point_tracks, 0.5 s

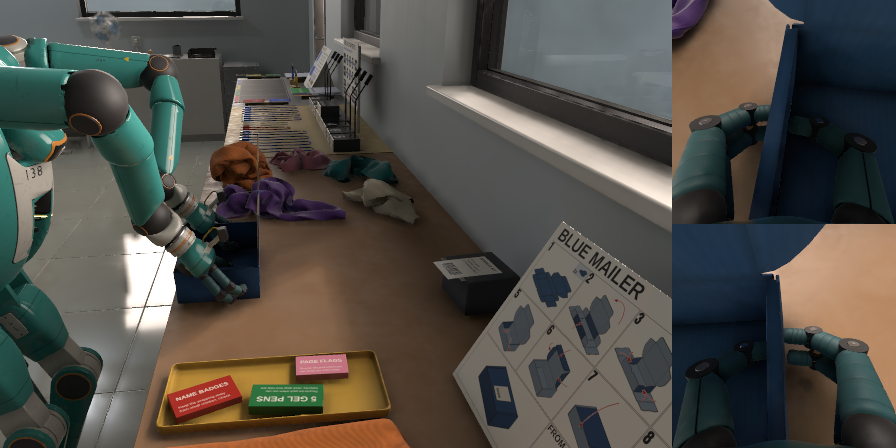R -193 139 1131, 67 65 35, 12 37 -92, 6, tips 0 -16 128, 12 6 132, -12 10 128. L -244 51 1361, 65 58 48, 25 44 -86, 5, tips 0 11 128, 12 -11 130, -12 -11 130. Base. Camera 576, 0 -93 -38
0: (195.8, 254.2, 1.089)
1: (240.8, 288.0, 1.143)
2: (240.3, 294.2, 1.119)
3: (0.000, -0.016, 0.128)
4: (0.012, 0.006, 0.132)
5: (-0.012, 0.010, 0.128)
10: (198.5, 215.0, 1.303)
11: (236.5, 246.3, 1.350)
12: (235.6, 241.5, 1.372)
13: (0.000, 0.011, 0.128)
14: (0.012, -0.011, 0.130)
15: (-0.012, -0.011, 0.130)
base: (0.000, 0.000, 0.000)

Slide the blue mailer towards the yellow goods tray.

0: (195.6, 255.3, 1.089)
1: (240.5, 289.7, 1.141)
2: (240.2, 294.5, 1.122)
3: (0.000, -0.010, 0.125)
4: (0.012, -0.005, 0.126)
10: (198.2, 215.7, 1.305)
11: (236.2, 246.6, 1.353)
12: (235.5, 242.8, 1.370)
13: (0.000, 0.004, 0.123)
14: (0.012, -0.003, 0.126)
15: (-0.012, -0.004, 0.127)
base: (0.017, -0.012, 0.000)
